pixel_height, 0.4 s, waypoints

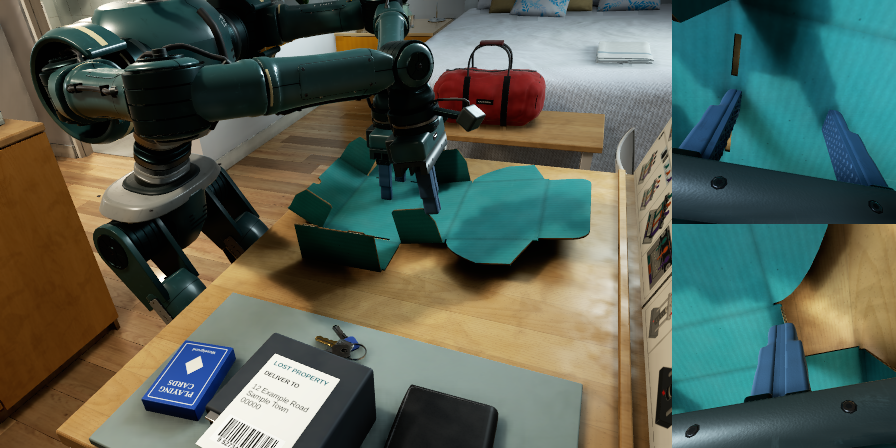R 113 368 658, 18 98 -7, -41 1 -91, 0. L 75 435 870, 1 100 0, -42 0 -91, 68. Base. Camera 450, -4 51 86, 100 8 0

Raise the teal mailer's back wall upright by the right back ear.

R404196088494499487501 L393190000500500500501 B500500500
